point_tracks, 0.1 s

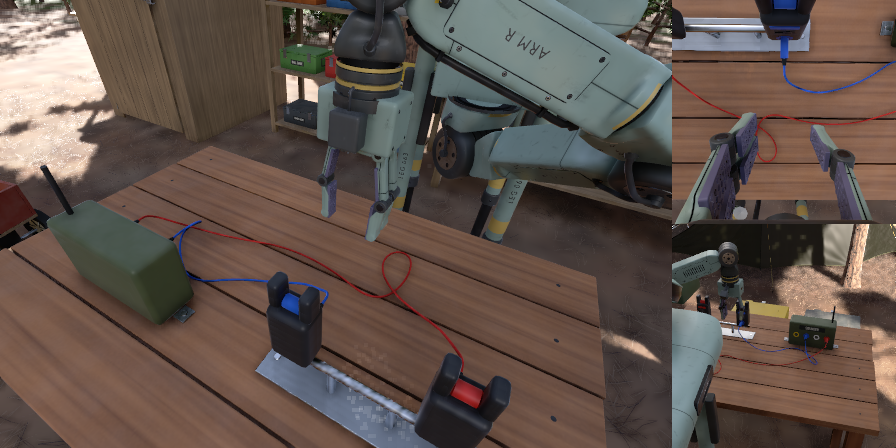R 21 -16 412, -6 79 60, -87 -34 35, 56. Base. Camera 434, 4 -77 -63
0: (362.7, 115.6, 0.340)
1: (379.7, 220.6, 0.399)
2: (325.8, 201.0, 0.426)
base: (0.000, 0.000, 0.000)

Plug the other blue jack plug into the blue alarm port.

0: (371.9, 97.9, 0.346)
1: (389.2, 203.6, 0.406)
2: (333.2, 184.7, 0.434)
